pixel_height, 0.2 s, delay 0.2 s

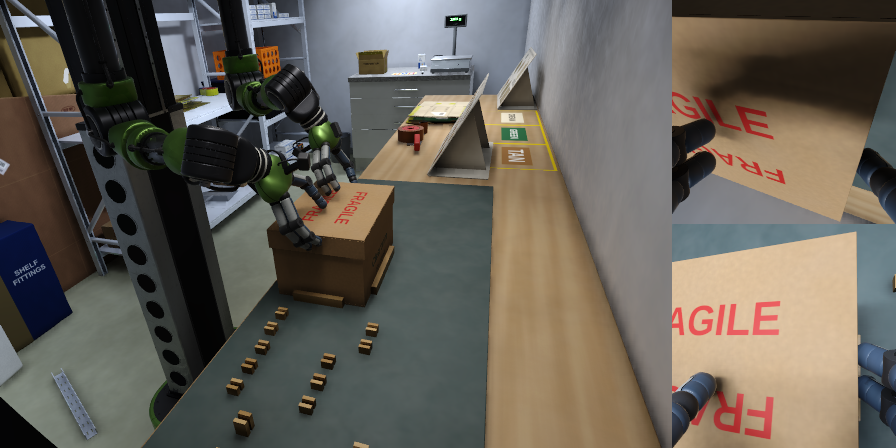R -61 333 679, 55 82 13, -17 27 -95, 89, tips 0 -53 145, 12 52 147, -12 53 147. L -7 331 840, 31 80 -51, 48 33 81, 88, tips 0 54 146, 12 -52 146, -12 -52 147. Base. Camera 496, -3 45 89, 100 7 0

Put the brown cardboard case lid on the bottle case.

R315223155501499500485t500501500i500491501m500490500 L342188158499501500485t500489500i500500500m500500500 B500500500
